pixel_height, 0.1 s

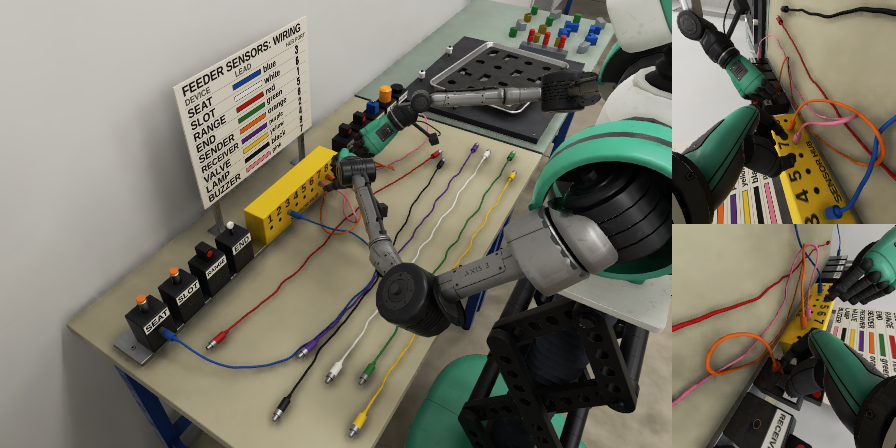R 59 778 1109, -53 70 49, -56 14 -81, 1, tips 18 35 124, 17 58 126, 7 46 63, -10 43 56, -22 42 51. L -14 739 929, -60 71 37, -55 -3 -84, 12, tips 15 -27 124, 16 -66 125, 6 -43 74, -10 -40 66, -22 -39 59. Base. Camera 840, 0 69 73, 100 1 0

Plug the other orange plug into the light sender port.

R359152062500500501499t500529487i505469484m500500500r500500500l501499501 L331183099500500500501t500500500i500500500m500500500r500500499l500500500 B500500500
